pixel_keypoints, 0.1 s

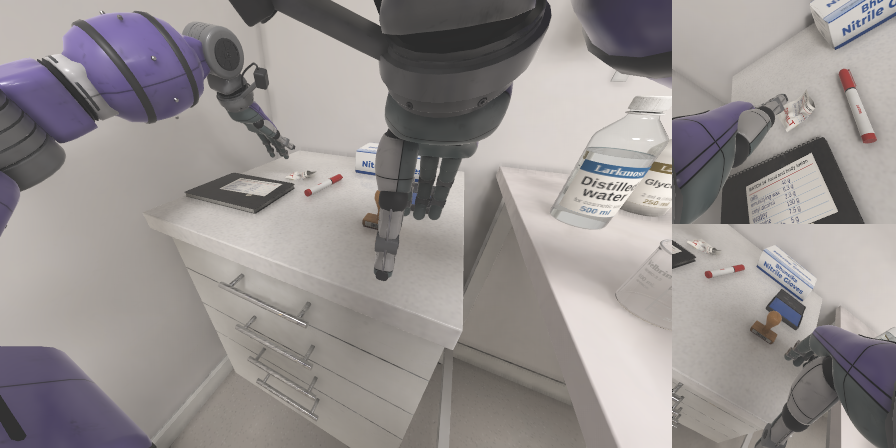R 64 6 225, -2 87 50, 44 -44 78, 96, tips 15 -12 123, 21 106 124, 4 106 125, -13 107 122. L -165 -136 527, -5 92 40, -25 37 -89, 27, tips 55 -103 75, 25 -136 105, 4 -154 102, -16 -138 105. Camera 1093, 0 -85 -53

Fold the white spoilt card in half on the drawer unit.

R588301500547558501573475500 L425328500425415506433411494i500500500m501501501r500500500
